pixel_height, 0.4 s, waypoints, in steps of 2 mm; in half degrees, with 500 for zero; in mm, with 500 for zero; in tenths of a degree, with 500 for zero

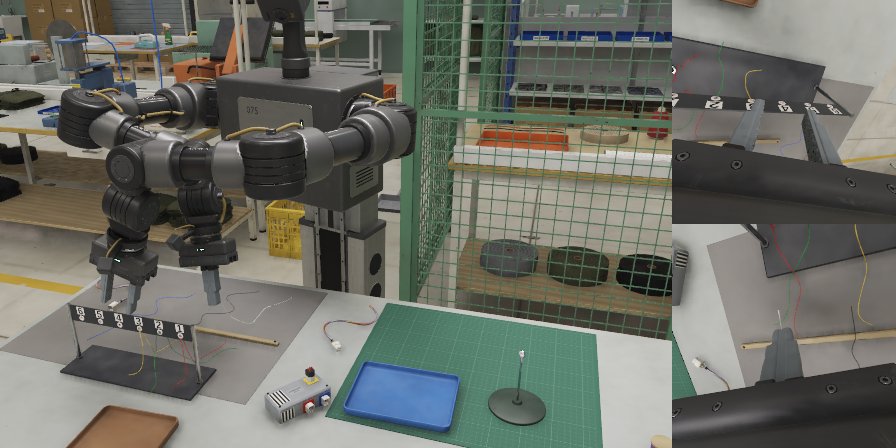R -266 622 1113, 8 96 -28, -95 17 28, 0. L -419 565 1010, -29 95 10, -90 -31 31, 44. Base. Camera 1537, -1 38 92, 100 3 0

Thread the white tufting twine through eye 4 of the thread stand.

R175290470480493491500 L118300486 B500500500
